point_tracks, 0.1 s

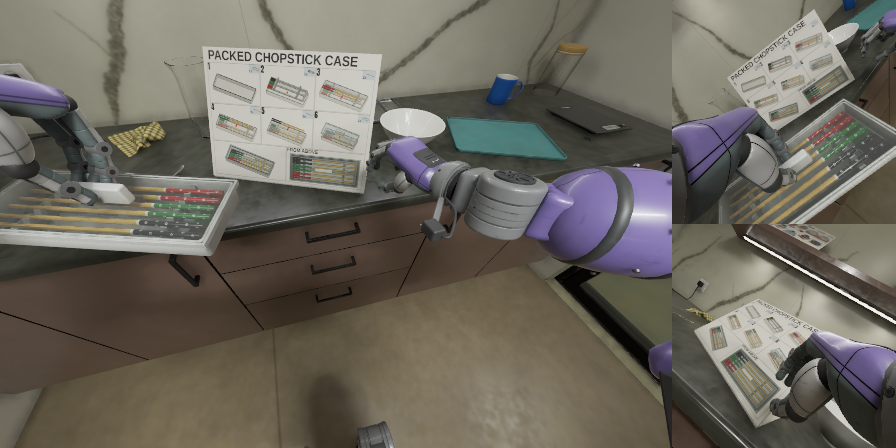R 86 -97 449, -33 9 94, -40 -92 -5, 25, tips 15 26 124, 23 67 126, 7 66 125, -10 40 66. L -272 -44 252, 0 66 75, -15 74 -65, 7, tips 16 -33 125, 21 -55 125, 5 -55 124, -13 -53 122. Base. Head -14 49. Camera 555, 0 -66 -75
0: (418.6, 151.3, 0.337)
1: (382.1, 185.1, 0.451)
2: (373.3, 164.1, 0.448)
3: (0.015, 0.026, 0.124)
4: (0.023, 0.067, 0.126)
5: (0.007, 0.066, 0.125)
6: (-0.010, 0.040, 0.066)
10: (-42.4, 53.0, 0.162)
11: (82.4, 191.9, 0.243)
12: (102.9, 176.8, 0.261)
13: (0.016, -0.033, 0.125)
14: (0.021, -0.055, 0.125)
15: (0.005, -0.055, 0.124)
16: (-0.013, -0.053, 0.122)
base: (0.000, 0.000, 0.000)
head: (-0.251, 0.851)

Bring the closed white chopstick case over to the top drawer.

0: (418.6, 151.3, 0.337)
1: (382.1, 185.0, 0.451)
2: (373.4, 164.2, 0.448)
6: (-0.010, 0.040, 0.067)
10: (-43.8, 51.6, 0.161)
11: (84.6, 189.3, 0.245)
12: (99.9, 178.1, 0.258)
13: (0.018, -0.050, 0.119)
14: (0.020, -0.044, 0.120)
15: (0.005, -0.049, 0.122)
16: (-0.013, -0.051, 0.121)
base: (0.000, 0.004, 0.000)
head: (-0.249, 0.851)
